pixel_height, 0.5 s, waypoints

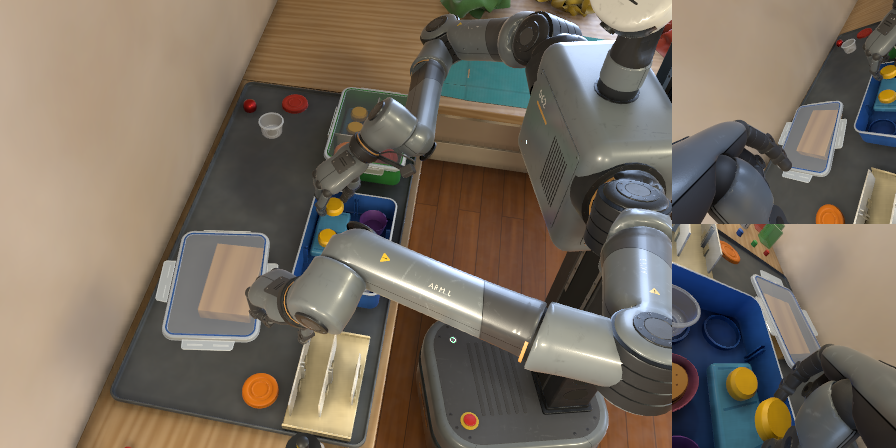R -4 1041 894, -13 98 16, -86 -3 -51, 23, tips 16 19 124, 26 72 125, 6 44 67, -13 41 60. L -70 862 512, 0 100 0, 69 0 -72, 37, tips 17 -10 123, 27 -82 125, 6 -44 74, -13 -40 67. Camera 1126, 0 78 63, 100 0 0

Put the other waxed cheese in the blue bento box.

R331213046500500500485t501504500i500495499m500500500r500500500 L285319264500500500499t500501500i500500500m500500500r500500500
